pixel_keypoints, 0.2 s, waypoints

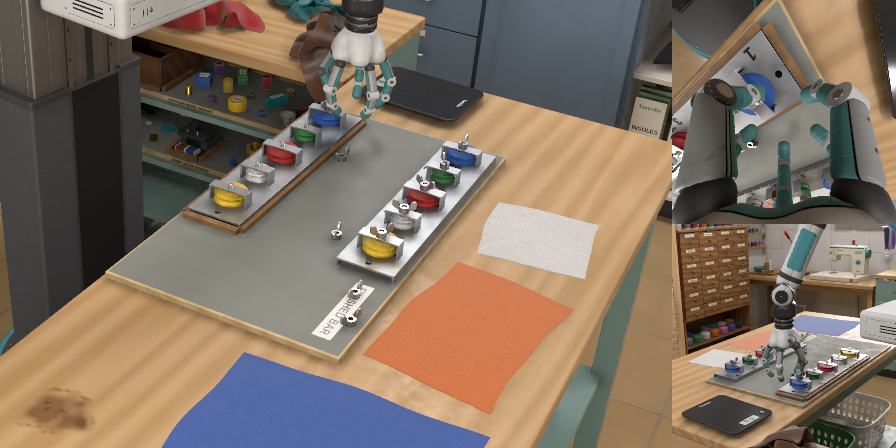R 34 -231 2116, -7 85 53, 89 29 -35, 75, tips 0 -48 147, 42 -14 147, 26 36 147, -26 36 147, -42 -13 147. Camera 997, 7 -85 -53

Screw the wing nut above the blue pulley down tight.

R523239486497319487539338487t500505499i500500500m500500500r500500500l500500500
